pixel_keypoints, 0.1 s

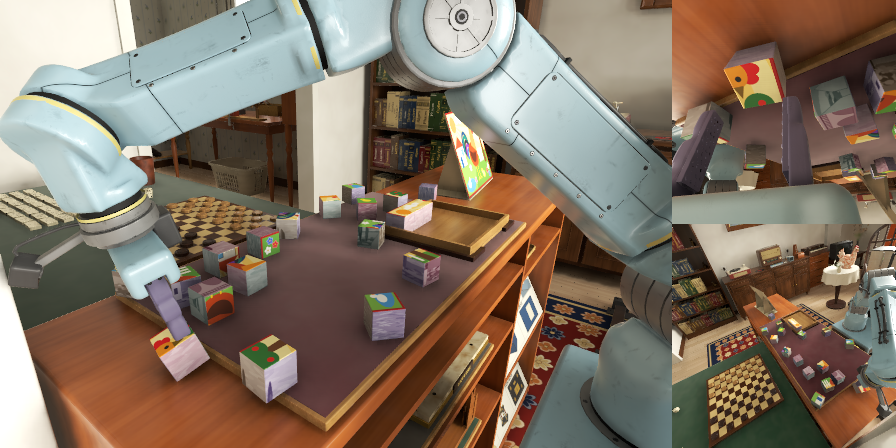R -187 83 447, 20 86 48, -58 -29 76, 52. Base. Camera 309, 0 -94 -34

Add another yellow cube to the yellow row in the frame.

R261478486329642492311600492 B500500500
